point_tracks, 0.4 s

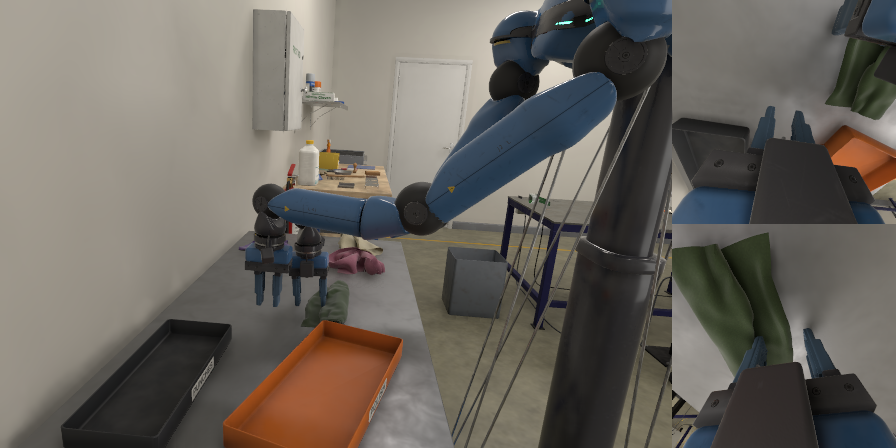R -65 193 1077, 2 97 24, -100 0 9, 54. L -152 168 951, -6 97 24, 99 8 -6, 26. Base. Camera 469, 5 -97 -24
0: (307.7, 254.0, 1.048)
1: (324.0, 299.2, 1.074)
2: (295.1, 298.8, 1.080)
10: (268.4, 246.9, 0.922)
11: (277.5, 298.8, 0.949)
12: (257.1, 297.0, 0.952)
base: (0.000, 0.000, 0.000)

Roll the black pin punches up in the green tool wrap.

0: (307.7, 256.5, 1.050)
1: (325.4, 301.5, 1.075)
2: (293.9, 301.1, 1.083)
10: (267.1, 247.6, 0.922)
11: (276.4, 299.5, 0.950)
12: (256.1, 297.8, 0.953)
